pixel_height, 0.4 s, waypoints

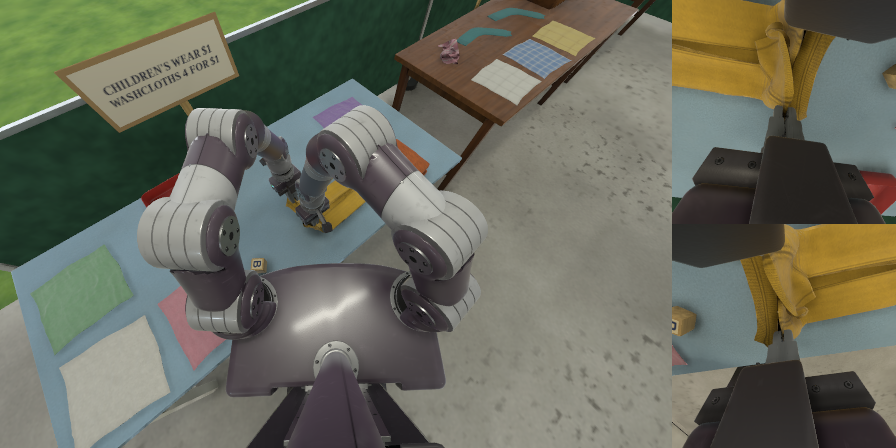R -75 712 344, -6 100 6, 76 1 66, 2. L -153 714 436, 7 99 -8, -76 0 -65, 6. Base. Camera 845, 0 91 42, 100 0 0

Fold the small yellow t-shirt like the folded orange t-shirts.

R313220133500500500498 L292197131500500500501 B508490500
